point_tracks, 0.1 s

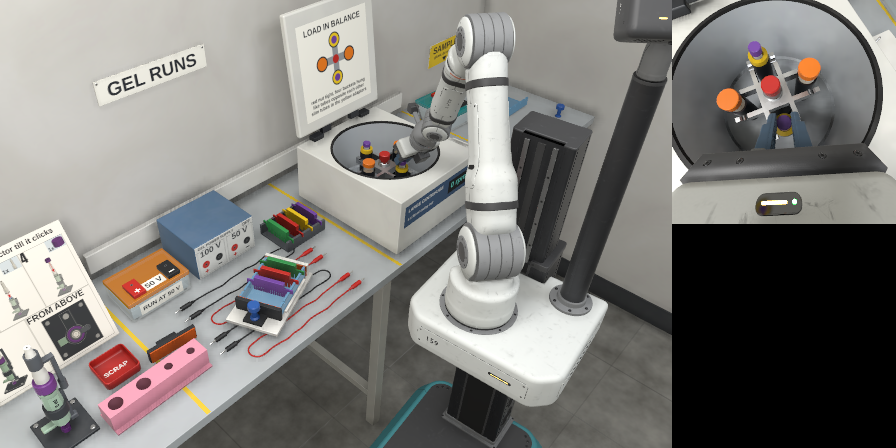R 187 -182 1709, -28 29 91, 88 -30 37, 20. Base. Camera 1117, 0 -78 -63
0: (419.2, 140.5, 1.599)
1: (395.6, 160.1, 1.701)
2: (407.6, 156.3, 1.716)
base: (0.000, 0.000, 0.000)

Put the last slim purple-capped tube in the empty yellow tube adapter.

0: (419.2, 140.3, 1.599)
1: (393.7, 160.7, 1.699)
2: (409.6, 155.8, 1.719)
